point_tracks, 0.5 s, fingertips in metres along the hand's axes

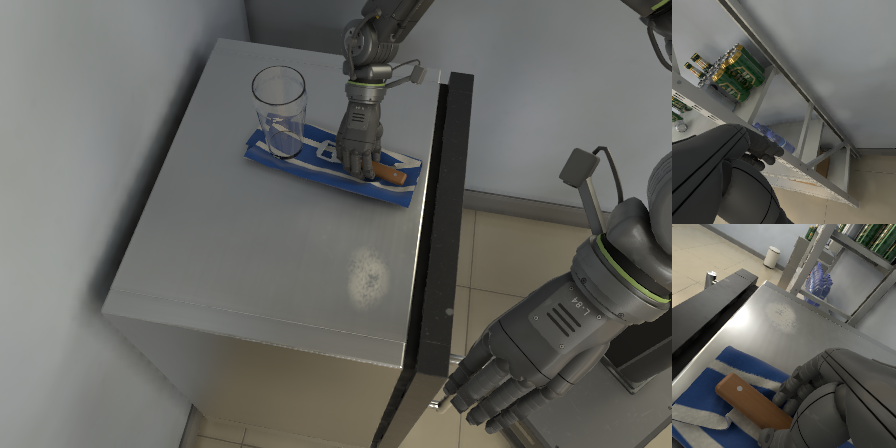R 61 -99 932, 19 56 81, -37 80 -47, 21, tips 13 21 104, 17 55 105, 3 54 105, -10 53 102, -23 50 92. L 139 113 462, -1 50 87, 83 -49 29, 81, tips 13 10 103, 18 -89 104, 3 -90 105, -11 -90 102, -24 -88 86. Camera 775, 1 -50 -87
0: (360.1, 113.8, 0.835)
1: (375.0, 155.6, 0.942)
2: (366.8, 173.9, 0.922)
3 thumb: (0.013, 0.021, 0.104)
4 index: (0.017, 0.055, 0.105)
5 middle: (0.003, 0.054, 0.105)
6 ring: (-0.010, 0.053, 0.102)
7 little: (-0.023, 0.050, 0.092)
10: (549.6, 303.7, 0.358)
11: (543.2, 324.8, 0.477)
12: (454.7, 391.3, 0.448)
13 thumb: (0.013, 0.010, 0.103)
14 index: (0.018, -0.089, 0.104)
15 middle: (0.003, -0.090, 0.105)
16 ring: (-0.011, -0.090, 0.102)
17 little: (-0.024, -0.088, 0.086)

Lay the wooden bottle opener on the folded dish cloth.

0: (360.0, 113.8, 0.835)
1: (376.8, 151.6, 0.946)
2: (364.8, 178.2, 0.918)
3 thumb: (0.012, 0.012, 0.104)
4 index: (0.017, 0.065, 0.105)
5 middle: (0.003, 0.066, 0.105)
6 ring: (-0.010, 0.066, 0.102)
7 little: (-0.023, 0.064, 0.092)
10: (549.9, 303.7, 0.358)
11: (543.3, 324.8, 0.477)
12: (454.9, 391.2, 0.448)
